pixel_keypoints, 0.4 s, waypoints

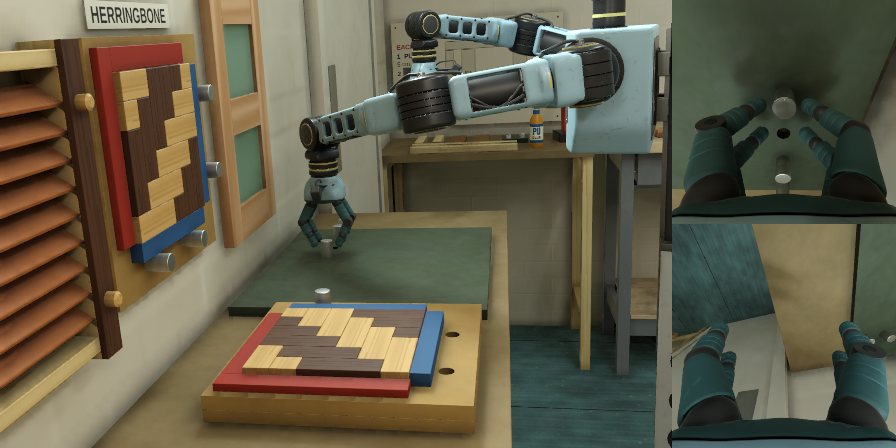R 223 -264 1878, 7 97 24, -41 25 -88, 112, tips 19 -66 131, 19 66 131, -19 66 131, -19 -66 131. L -16 29 1583, 7 97 24, -98 1 21, 36, tips 18 26 131, 19 -26 131, -19 -26 131, -19 26 131. Base. Camera 462, -7 -97 -24

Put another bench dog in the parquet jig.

R587266500 L487435500483520499500519501t500489500i500511500m500511500r500489500
